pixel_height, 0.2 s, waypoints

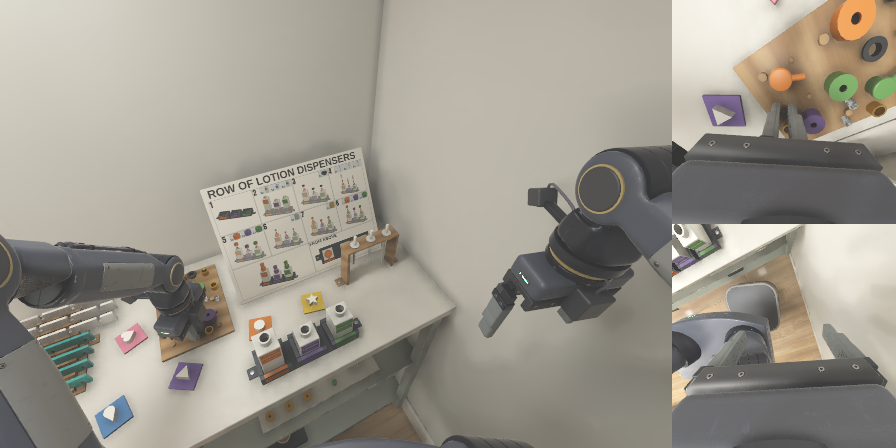R 261 385 214, 0 100 0, 99 0 17, 110. L -322 675 344, 0 100 1, 14 0 99, 11. Base. Camera 697, 0 69 72, 100 0 0

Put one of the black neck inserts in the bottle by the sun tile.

R528318312500500500500 L194335021500500500497 B500500500
